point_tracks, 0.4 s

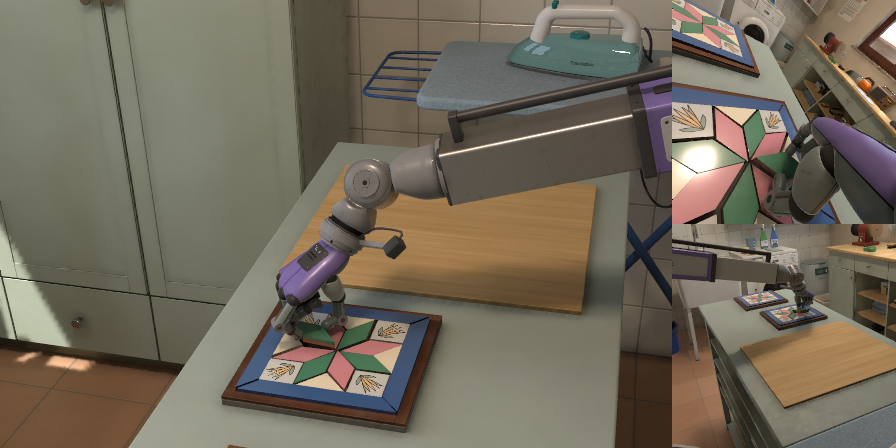R -34 156 1368, 5 88 47, -89 25 -38, 10, tips 18 26 104, 17 69 105, 6 33 72, -8 29 66, -17 31 58. Base. Camera 814, -4 -88 -48
0: (305.6, 260.7, 1.312)
1: (320.4, 331.9, 1.374)
2: (300.8, 338.2, 1.362)
3: (0.018, 0.026, 0.104)
4: (0.017, 0.069, 0.105)
5: (0.006, 0.033, 0.072)
6: (-0.008, 0.029, 0.066)
7: (-0.017, 0.031, 0.058)
base: (0.000, 0.000, 0.000)

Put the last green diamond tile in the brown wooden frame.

0: (301.1, 258.1, 1.324)
1: (317.8, 334.2, 1.372)
2: (305.1, 338.6, 1.364)
3: (0.017, 0.029, 0.103)
4: (0.017, 0.065, 0.104)
6: (-0.008, 0.030, 0.065)
7: (-0.016, 0.031, 0.059)
